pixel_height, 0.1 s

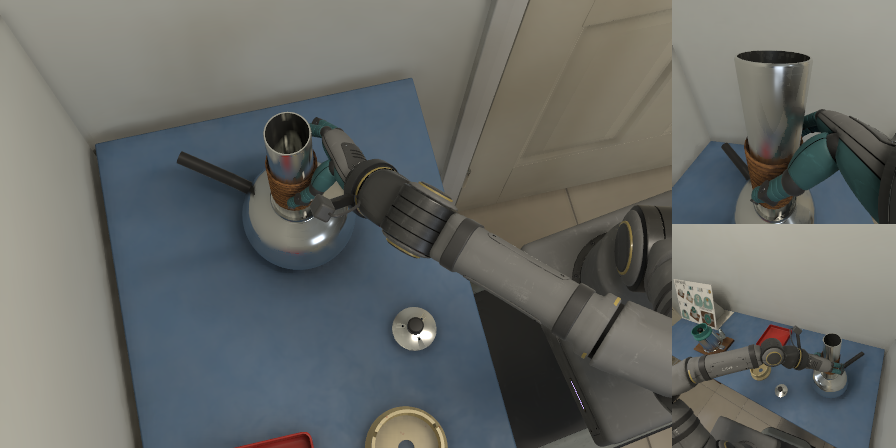R -54 1012 396, -67 75 1, 2 1 100, 69, tips 13 -2 105, 18 80 105, 4 80 105. Base. Camera 1225, -1 95 31, 100 1 0

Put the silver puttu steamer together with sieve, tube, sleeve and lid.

R313168215500503500510t500495500i500506500m499506500 B500500500
